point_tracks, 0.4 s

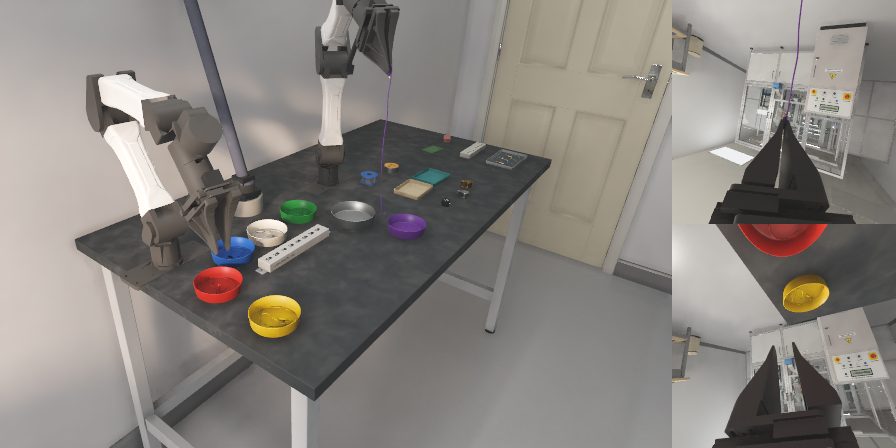R -211 41 881, 45 89 -8, 71 -30 64, 22. L 108 -328 1018, 40 79 -47, 89 -20 42, 4. Camera 614, 4 -88 -48
0: (191.5, 187.4, 0.891)
1: (209.3, 249.3, 0.868)
2: (229.1, 241.8, 0.894)
10: (361.9, 33.7, 1.075)
11: (390.9, 67.5, 1.023)
12: (381.4, 68.2, 1.013)

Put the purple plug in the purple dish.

0: (191.4, 187.4, 0.891)
1: (209.3, 249.3, 0.868)
2: (229.1, 241.7, 0.894)
10: (383.6, 31.2, 1.105)
11: (413.6, 65.5, 1.060)
12: (406.5, 66.2, 1.050)
